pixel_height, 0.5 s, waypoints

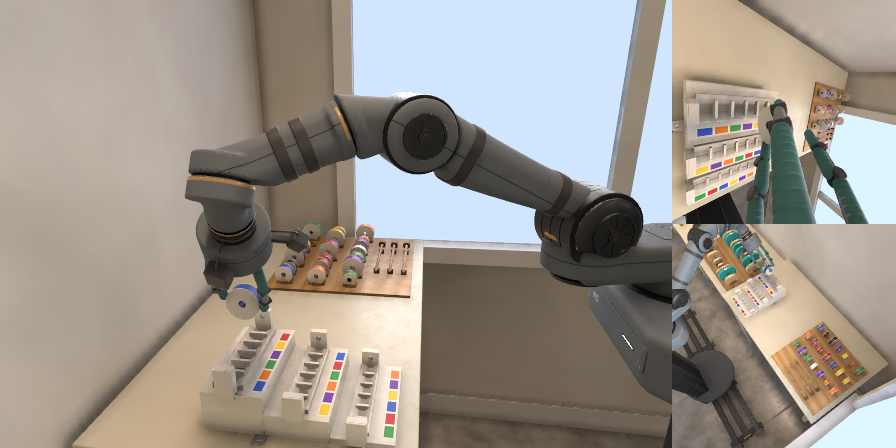R -161 355 713, -8 78 62, -68 -49 54, 69. Base. Camera 556, -1 32 95, 100 3 0

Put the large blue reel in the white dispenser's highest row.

R247287201500500500496 B499575500
